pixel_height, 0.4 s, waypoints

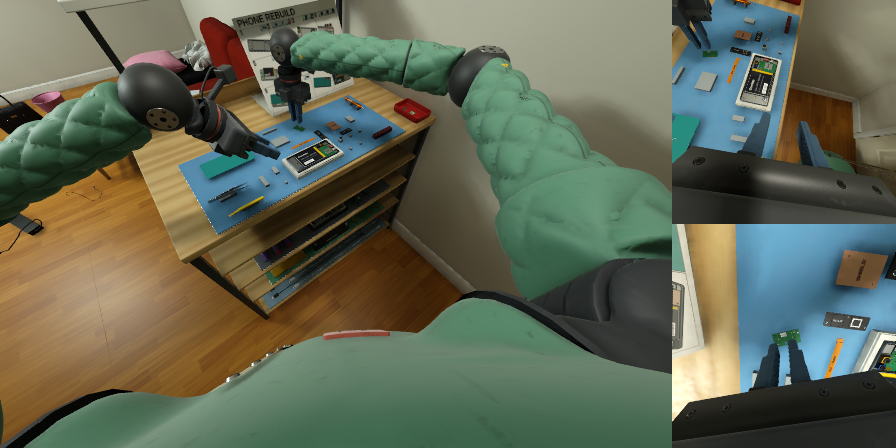R -138 459 755, 0 100 0, 86 0 -52, 14. L -152 330 423, 53 74 42, 62 0 -78, 38. Base. Camera 505, 0 83 55, 100 0 0

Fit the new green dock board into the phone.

R297124019 L268147175
